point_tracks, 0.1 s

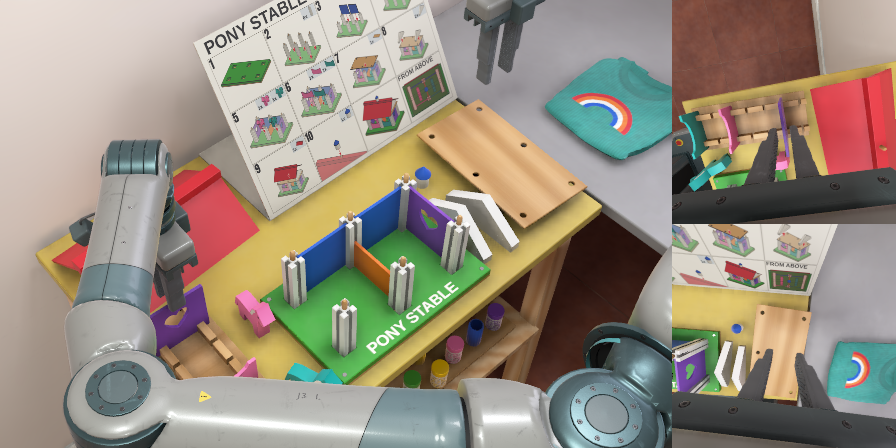R 258 -252 1485, 1 63 78, 79 -48 38, 37. L -233 98 1283, 1 63 78, -63 -60 49, 21. Base. Camera 1908, 0 -63 -78
0: (504.0, 7.8, 1.392)
1: (481.1, 75.1, 1.475)
2: (506.6, 60.7, 1.496)
10: (155.4, 240.5, 1.190)
11: (161.4, 283.9, 1.293)
12: (177.1, 302.4, 1.273)
base: (0.000, 0.000, 0.000)

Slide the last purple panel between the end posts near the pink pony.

0: (504.4, 7.6, 1.392)
1: (481.3, 74.9, 1.474)
2: (507.0, 60.4, 1.496)
10: (155.2, 241.6, 1.192)
11: (160.7, 284.9, 1.295)
12: (176.6, 303.2, 1.275)
